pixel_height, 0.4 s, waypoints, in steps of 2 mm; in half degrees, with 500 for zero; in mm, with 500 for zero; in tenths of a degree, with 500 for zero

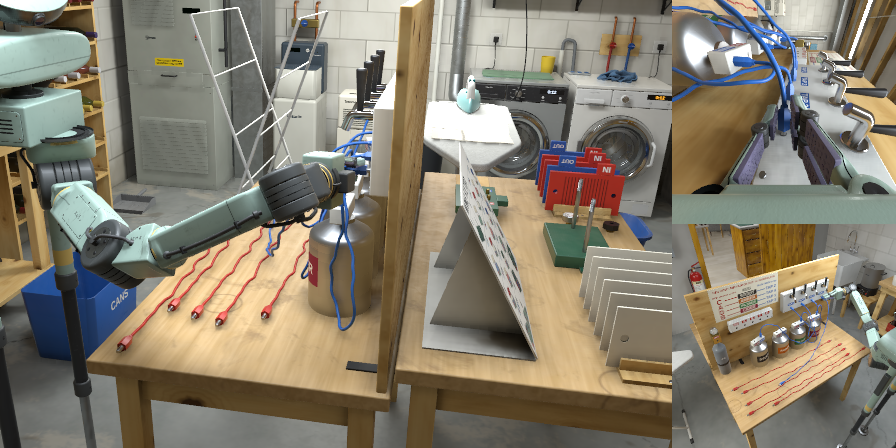R 34 323 1098, 37 13 92, 0 -99 14, 15. Base. Camera 1458, 1 36 93, 100 -3 0

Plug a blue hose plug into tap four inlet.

R351169568500500500485 B500500500
